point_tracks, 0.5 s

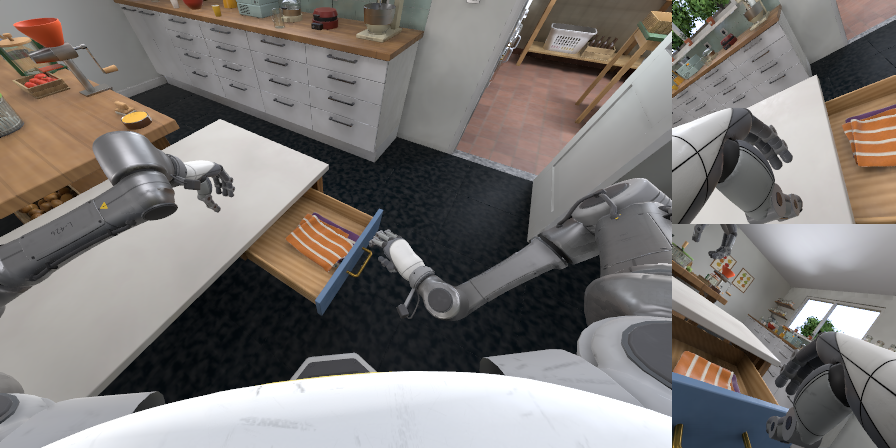R 127 83 674, -30 3 95, -37 -93 -9, 35, tips 14 25 134, 25 77 135, 6 76 135, -11 77 131. L -305 -65 601, 1 60 80, -20 78 -59, 39, tips 14 -23 135, 25 -78 136, 7 -79 135, -11 -79 132. Base. Camera 1415, 0 -60 -80
0: (399.9, 254.8, 0.560)
1: (380.3, 259.0, 0.677)
2: (373.8, 242.1, 0.672)
3: (0.014, 0.025, 0.134)
4: (0.025, 0.077, 0.135)
5: (0.006, 0.076, 0.135)
6: (-0.011, 0.077, 0.131)
10: (199.5, 162.0, 0.505)
11: (215.7, 206.8, 0.584)
12: (226.7, 190.9, 0.619)
13: (0.014, -0.023, 0.135)
14: (0.025, -0.078, 0.136)
15: (0.007, -0.079, 0.135)
16: (-0.011, -0.079, 0.132)
base: (0.000, 0.000, 0.000)

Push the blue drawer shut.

0: (401.8, 269.9, 0.621)
1: (377.6, 267.1, 0.734)
2: (371.5, 253.3, 0.718)
10: (179.8, 154.5, 0.487)
11: (200.1, 201.9, 0.565)
12: (210.7, 185.5, 0.601)
14: (0.025, -0.078, 0.135)
base: (0.000, 0.000, -0.001)
